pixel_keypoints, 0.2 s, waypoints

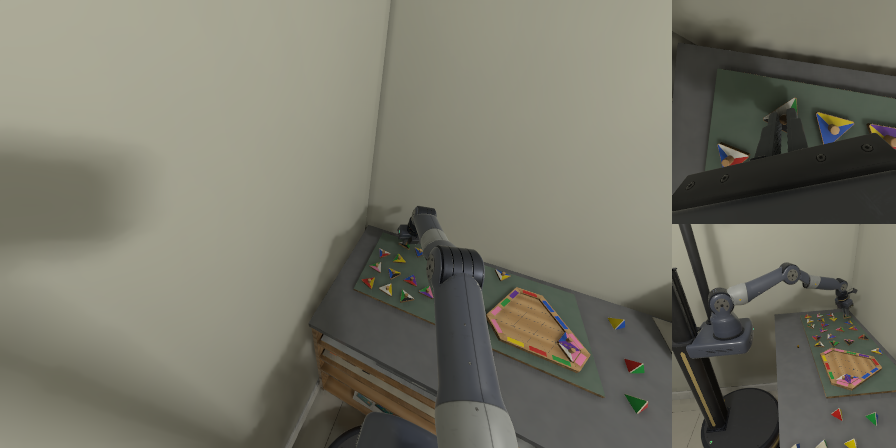R 308 76 1000, 1 45 89, 100 1 -1, 10. Base. Camera 768, 0 -75 -66

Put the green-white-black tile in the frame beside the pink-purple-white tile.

R581506475572524478576524477 B500500500
